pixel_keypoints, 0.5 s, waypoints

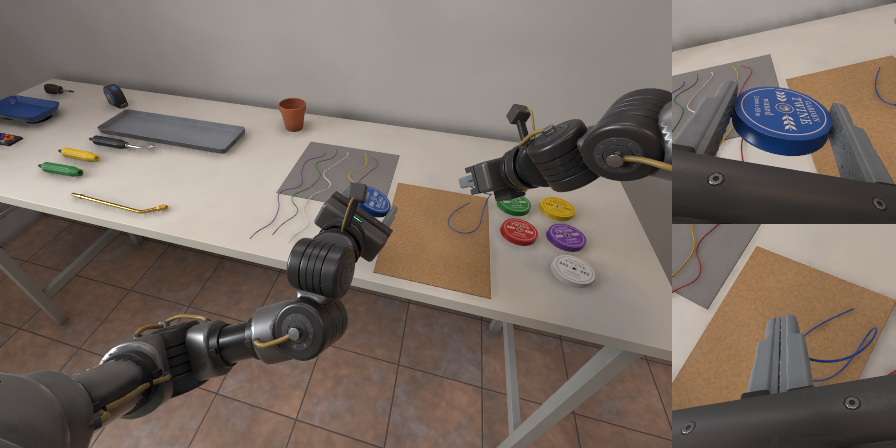R 250 -81 670, -28 5 96, 93 -25 28, 0. L 66 -43 634, 41 -49 77, 82 57 -7, 69. Camera 516, 0 -73 -69

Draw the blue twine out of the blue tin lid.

R671488558623497549632494548 L510514500554482500517444499
